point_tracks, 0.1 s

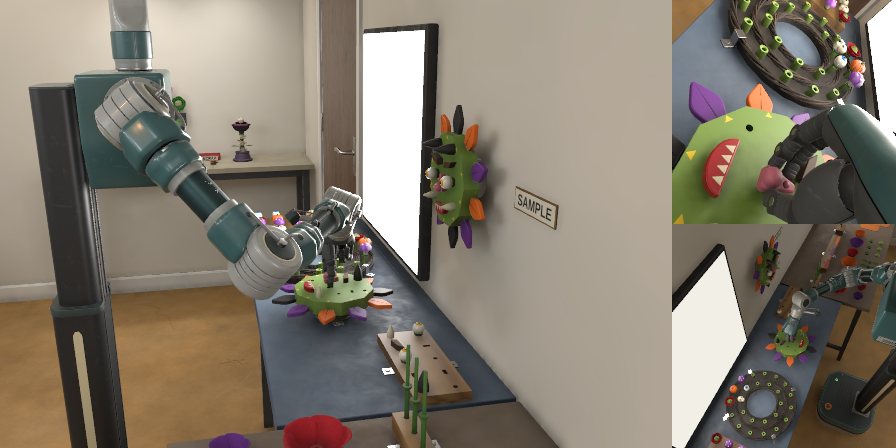R -12 122 1462, 0 96 28, -6 -28 96, 13, tips 15 32 124, 24 61 126, 7 59 125, -10 42 56, -22 42 51. Base. Camera 626, -1 -96 -28
0: (329.8, 225.8, 1.428)
1: (330.2, 277.4, 1.446)
2: (329.4, 272.4, 1.478)
3: (0.015, 0.032, 0.124)
4: (0.024, 0.061, 0.126)
5: (0.007, 0.059, 0.125)
6: (-0.010, 0.042, 0.056)
7: (-0.022, 0.042, 0.051)
base: (0.000, 0.000, 0.000)

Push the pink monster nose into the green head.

0: (329.8, 227.3, 1.429)
1: (330.1, 277.8, 1.452)
2: (329.7, 274.8, 1.471)
3: (0.016, 0.046, 0.120)
4: (0.023, 0.052, 0.123)
5: (0.006, 0.054, 0.123)
6: (-0.011, 0.042, 0.056)
